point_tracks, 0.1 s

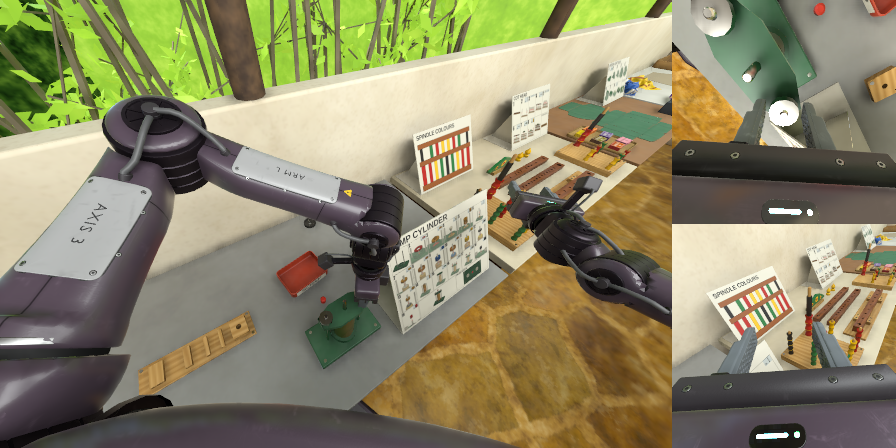R 478 -85 555, 34 -57 75, 94 25 -23, 61. L 65 169 546, 0 67 74, 10 -74 67, 40. Base. Camera 711, 0 -67 -74
0: (545.6, 214.7, 0.465)
1: (509.5, 185.1, 0.565)
2: (546.7, 192.1, 0.546)
10: (366.7, 266.4, 0.457)
11: (361.9, 281.3, 0.566)
12: (361.5, 304.4, 0.526)
base: (0.000, 0.000, 0.000)

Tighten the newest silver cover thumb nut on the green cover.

0: (545.6, 214.6, 0.465)
1: (509.4, 184.9, 0.564)
2: (546.7, 192.0, 0.546)
10: (366.8, 266.3, 0.457)
11: (356.2, 282.0, 0.564)
12: (367.6, 303.4, 0.527)
